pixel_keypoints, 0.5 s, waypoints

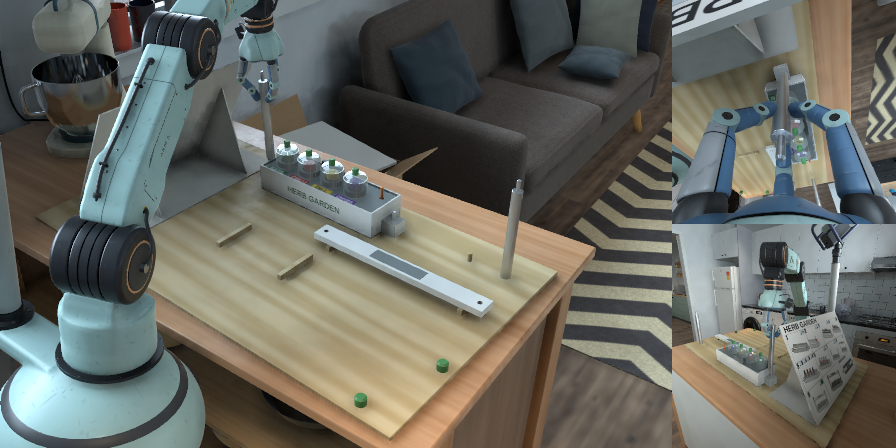R -154 -284 1674, 3 82 57, 100 -7 5, 14, tips 0 -18 146, 12 7 146, -12 6 146. Base. Camera 889, 0 -84 -54

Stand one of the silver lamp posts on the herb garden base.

R428231506426310504435310504t500514493i489489493m510489493 B500500500
